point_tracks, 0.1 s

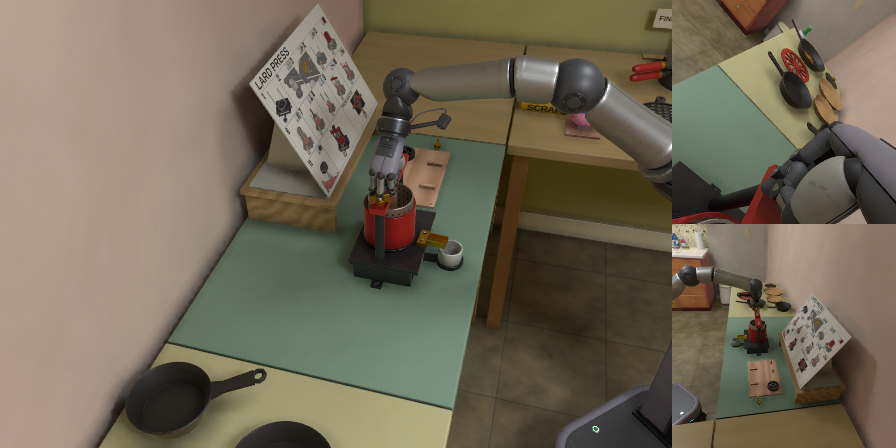R 101 -52 1191, 4 76 65, -39 61 -69, 0, tips 18 36 68, 16 30 100, 5 37 62, -8 34 56. Base. Camera 943, -5 -76 -65
0: (389.4, 141.6, 1.113)
1: (390.5, 192.5, 1.198)
2: (387.0, 198.7, 1.184)
3: (0.018, 0.036, 0.068)
4: (0.016, 0.030, 0.100)
5: (0.005, 0.037, 0.062)
6: (-0.008, 0.034, 0.056)
base: (0.000, 0.000, 0.000)

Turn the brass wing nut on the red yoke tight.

0: (388.6, 142.2, 1.112)
1: (389.7, 193.1, 1.197)
2: (386.1, 199.3, 1.183)
3: (0.018, 0.037, 0.067)
4: (0.014, 0.035, 0.103)
